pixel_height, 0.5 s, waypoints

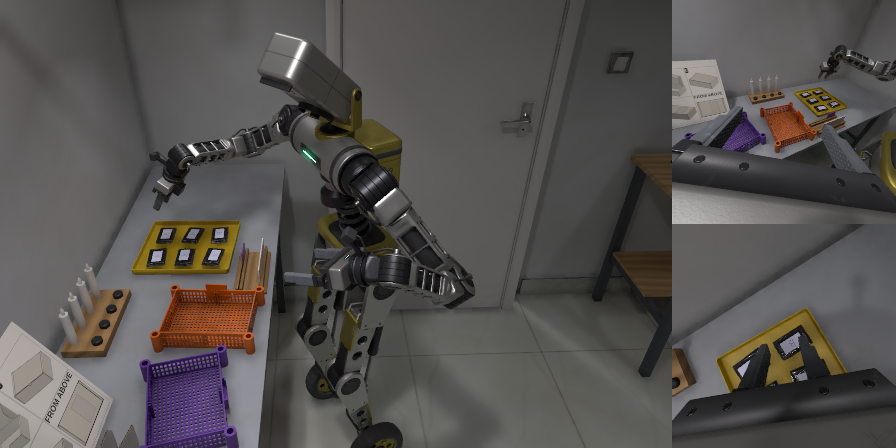R -567 920 1485, -48 86 15, 29 0 96, 40. L -69 726 915, -86 27 44, 48 14 86, 110. Base. Camera 1070, 0 56 83, 100 1 0

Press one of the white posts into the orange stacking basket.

R160202151500500500500 L305264345500500500500 B500500658
